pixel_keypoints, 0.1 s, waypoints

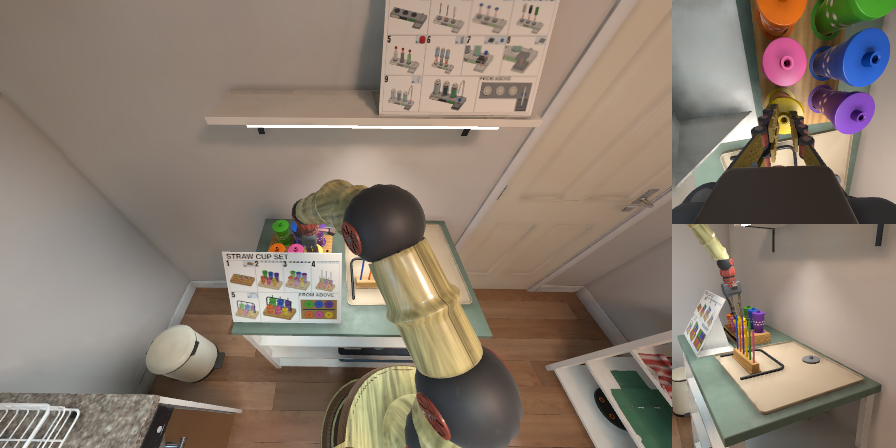R -92 104 928, 1 51 86, 5 -86 51, 16. Base. Camera 916, 0 -67 -74

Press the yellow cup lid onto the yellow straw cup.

R475511515478537514477530506 B500500500
